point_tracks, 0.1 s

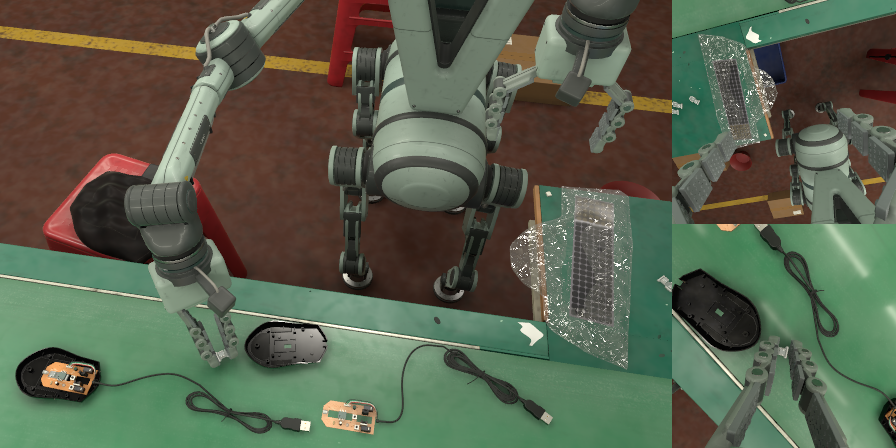R -159 170 780, 14 79 60, -87 39 -30, 14. L 262 -106 724, -1 60 80, -99 -13 9, 116. Camera 756, 1 -60 -80
0: (193.3, 284.1, 0.708)
1: (230.2, 341.8, 0.785)
2: (206.9, 353.1, 0.775)
10: (574.3, 61.7, 0.629)
11: (487.5, 133.5, 0.730)
12: (596.5, 146.5, 0.719)

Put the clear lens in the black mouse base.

0: (193.0, 286.4, 0.711)
1: (229.7, 343.7, 0.788)
2: (206.5, 355.0, 0.778)
10: (574.4, 61.7, 0.629)
11: (487.6, 133.4, 0.730)
12: (596.6, 146.4, 0.719)
